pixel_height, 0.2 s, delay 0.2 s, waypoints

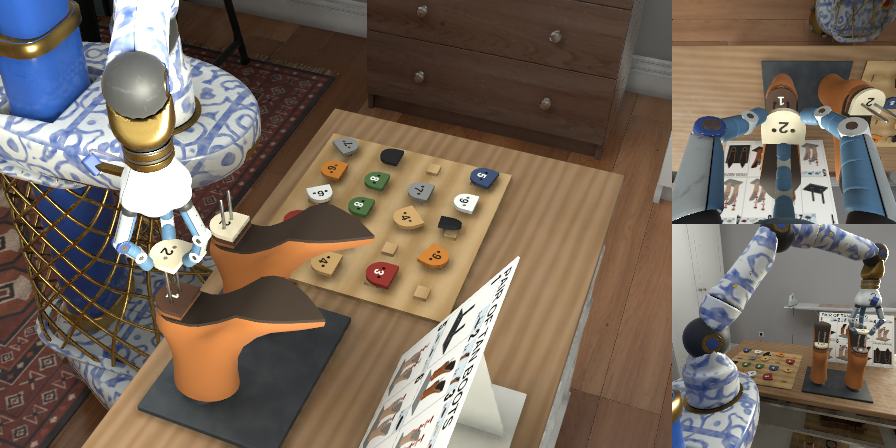R -231 822 883, 1 100 0, 80 0 60, 43, tips 0 -30 146, 25 15 146, -26 14 146. Base. Camera 1100, -1 66 75, 100 2 0

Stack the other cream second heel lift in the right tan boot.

R163254273499500500486t500514495i482491492m518490492 B501500500
